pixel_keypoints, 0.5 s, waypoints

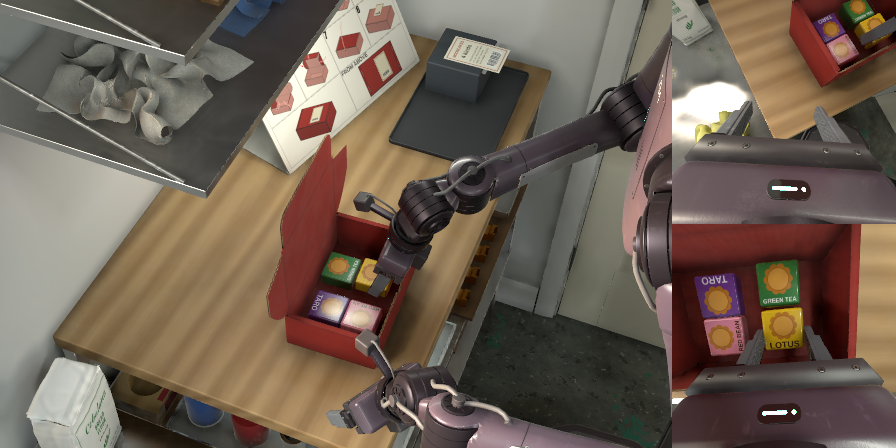R 77 85 1621, -28 53 80, 35 -72 60, 55. L 38 253 1396, -35 19 92, 80 -44 40, 89. Base. Camera 2135, 0 -66 -76

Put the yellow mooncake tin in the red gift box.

R568523503535608500552548505 L559757500554732499496788501 B500500500
